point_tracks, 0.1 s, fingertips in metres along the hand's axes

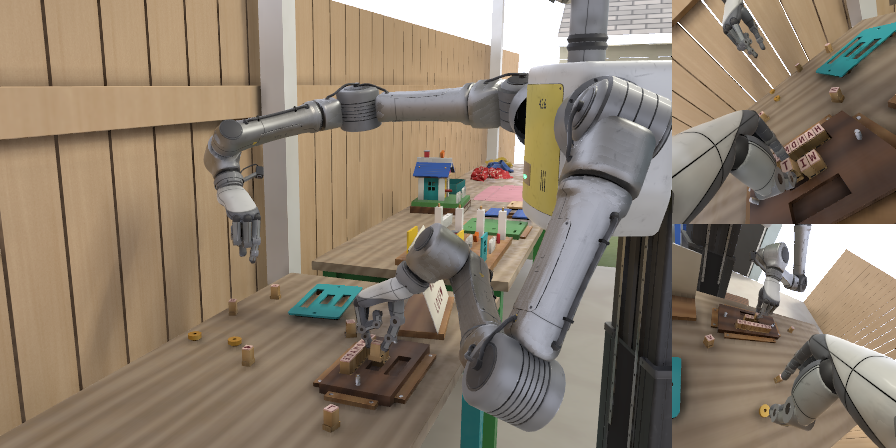R -191 63 1394, 1 98 21, 45 18 -88, 25, tips 14 22 134, 16 79 136, 7 48 80, -11 44 71. L 76 226 1225, -5 97 23, 92 14 -37, 7, tips 16 -33 134, 17 -64 136, 7 -48 68, -11 -46 60. Base. Camera 543, -1 -98 -21
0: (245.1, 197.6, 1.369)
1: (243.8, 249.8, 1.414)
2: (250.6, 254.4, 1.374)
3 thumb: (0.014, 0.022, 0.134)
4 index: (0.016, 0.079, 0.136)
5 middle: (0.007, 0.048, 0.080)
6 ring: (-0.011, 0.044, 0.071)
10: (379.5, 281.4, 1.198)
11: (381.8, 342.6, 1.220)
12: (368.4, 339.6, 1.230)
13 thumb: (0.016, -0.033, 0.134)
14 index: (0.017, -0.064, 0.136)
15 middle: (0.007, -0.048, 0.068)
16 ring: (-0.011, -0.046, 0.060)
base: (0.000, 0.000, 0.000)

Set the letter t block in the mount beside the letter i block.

0: (245.0, 197.7, 1.370)
1: (243.7, 249.9, 1.414)
2: (250.5, 254.5, 1.374)
3 thumb: (0.014, 0.023, 0.134)
5 middle: (0.007, 0.047, 0.080)
10: (380.8, 286.0, 1.199)
11: (380.0, 346.4, 1.224)
12: (370.2, 344.1, 1.231)
13 thumb: (0.017, -0.045, 0.130)
14 index: (0.018, -0.052, 0.132)
16 ring: (-0.011, -0.045, 0.061)
